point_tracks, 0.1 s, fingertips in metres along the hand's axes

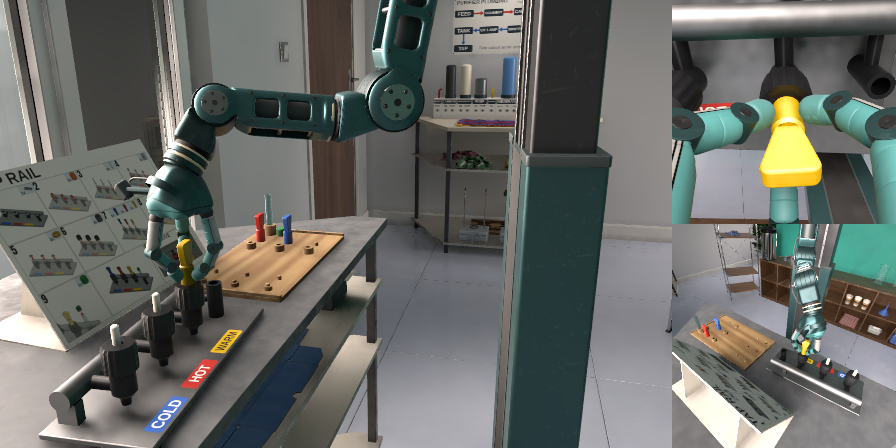R -224 69 875, 1 95 31, 69 -23 68, 18, tips 0 -16 150, 18 10 151, -14 8 151. Base. Camera 439, -3 -96 -29
0: (178.6, 192.0, 0.837)
1: (175.1, 272.8, 0.862)
2: (197.0, 265.5, 0.887)
3 thumb: (0.000, -0.016, 0.150)
4 index: (0.018, 0.010, 0.151)
5 middle: (-0.014, 0.008, 0.151)
base: (0.000, 0.000, 0.000)

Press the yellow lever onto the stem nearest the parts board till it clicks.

0: (178.8, 192.1, 0.837)
1: (169.6, 274.7, 0.855)
2: (202.4, 263.8, 0.894)
3 thumb: (0.000, -0.029, 0.151)
4 index: (0.028, 0.016, 0.151)
5 middle: (-0.026, 0.015, 0.151)
